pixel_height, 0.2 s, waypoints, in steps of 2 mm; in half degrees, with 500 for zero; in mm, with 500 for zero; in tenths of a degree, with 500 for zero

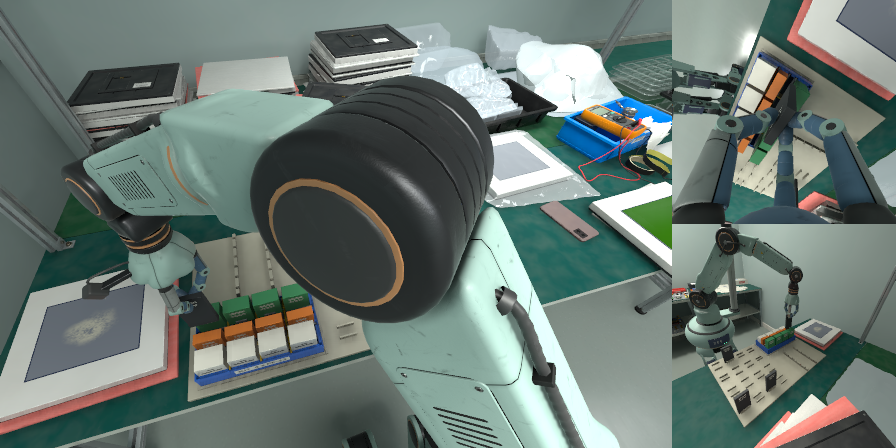R -262 488 252, 0 100 -9, -27 9 96, 8, tips 0 -16 147, 7 7 145, -7 7 144. Base. Camera 1437, 0 76 66, 100 0 0

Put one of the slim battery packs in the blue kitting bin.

R191303463499500500493t500509496i495495497m504496497 B500500500
